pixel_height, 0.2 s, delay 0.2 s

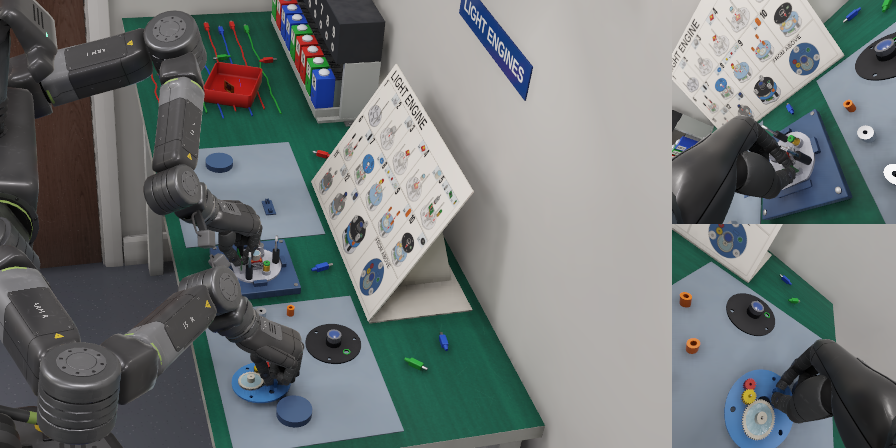R -3 1223 1196, 0 100 0, 99 0 13, 0, tips 16 38 124, 16 56 125, 7 44 68, -10 41 60, -21 40 54. L -75 1198 1457, 5 99 15, -90 11 -42, 0, tips 15 -40 124, 17 -52 125, 7 -45 63, -10 -43 56, -22 -42 51. Base. Camera 1246, 5 60 79, 100 -8 0

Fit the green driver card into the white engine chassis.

R274377023t501504499i501496499m500500500r500500500l500500500 L240257046491500497500t502492497i501509497m500500500r500500500l501500500 B500500500
